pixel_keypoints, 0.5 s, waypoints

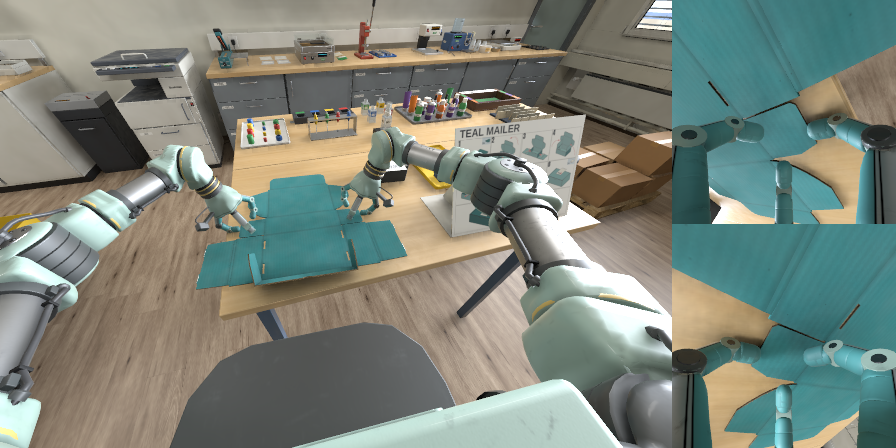R 52 -37 725, -34 70 63, -92 -12 -36, 48, tips 0 -35 134, 26 15 132, -27 15 132. L -266 7 683, 33 61 72, -92 36 12, 48, tips 0 35 134, 26 -16 133, -27 -16 133. Base. Head -11 46. Camera 510, 0 -69 -72

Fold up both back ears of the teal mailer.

R539432495521478479506468469t500508498i500500500m500500500 L374459485405501483418486466t500492499i501500500m500500500 B500499500
